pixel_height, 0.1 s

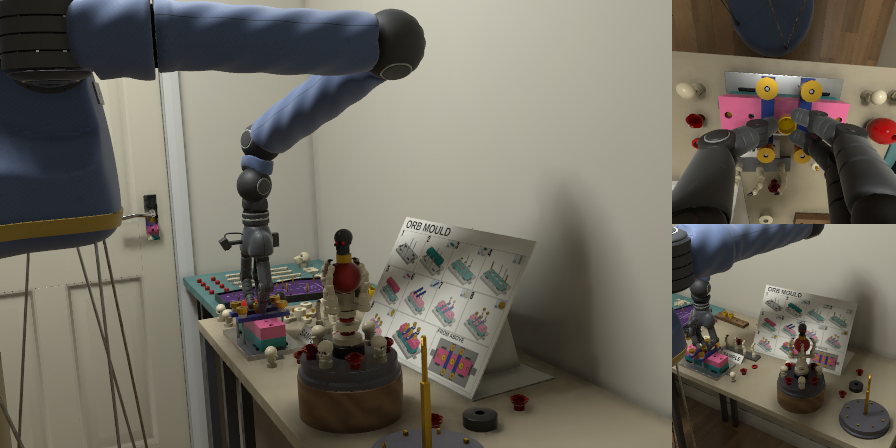R -193 408 1565, -3 100 4, -39 -4 92, 13, tips 0 -18 176, 15 18 178, -15 17 178. Base. Camera 505, -1 15 99, 100 5 0

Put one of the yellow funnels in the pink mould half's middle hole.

R259301097500500500487t500506498i500495498m500495498 B500500500
